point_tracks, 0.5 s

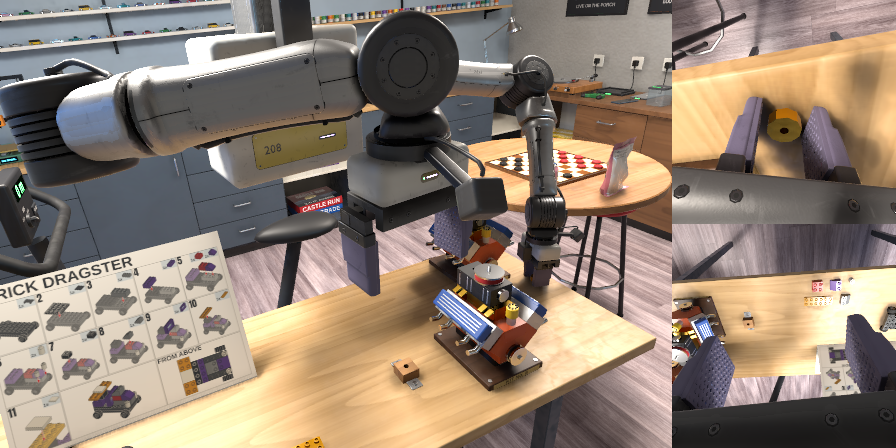R 69 30 419, 8 90 43, -85 29 -43, 94. L 494 128 1101, 8 90 43, 7 42 -90, 36. Base. Camera 645, -8 -90 -43
0: (406.7, 128.7, 0.367)
1: (453.4, 237.1, 0.443)
2: (358.0, 275.8, 0.394)
10: (540.9, 231.7, 1.049)
11: (540.8, 281.3, 1.075)
12: (530.1, 269.2, 1.126)
base: (0.000, 0.000, 0.000)

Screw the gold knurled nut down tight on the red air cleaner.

10: (540.9, 231.7, 1.049)
11: (537.3, 277.2, 1.091)
12: (533.4, 272.9, 1.109)
